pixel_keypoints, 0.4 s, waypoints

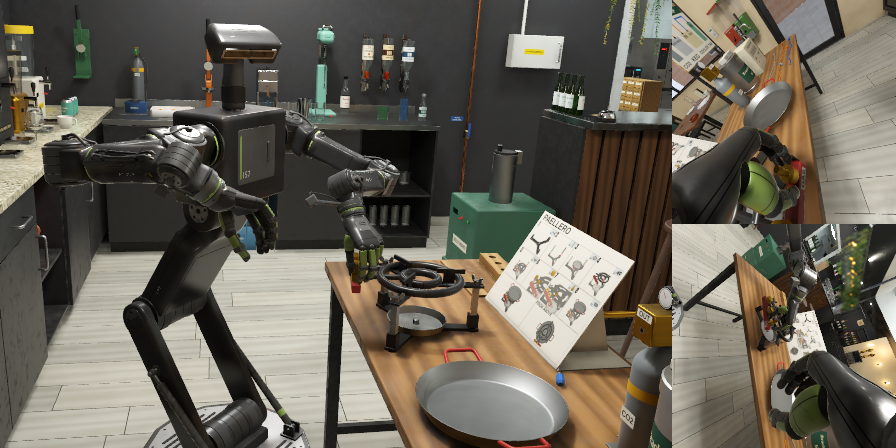R -160 51 1290, 33 94 8, 62 -28 73, 27, tips 15 26 125, 21 68 126, 4 68 125, -13 69 122, -27 70 109. L 52 121 1601, -5 96 29, -53 -27 80, 31, tips 15 -24 124, 24 -70 125, 6 -69 125, -10 -40 66, -21 -39 60. Base. Camera 734, 5 -96 -28

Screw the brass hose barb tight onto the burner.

R396451500407544498427532501t500500500i500501500m500501500r500500500l500500500 L523502500514570494527577506t500498500i500507500m500509500r500500500l500500499 B500500500
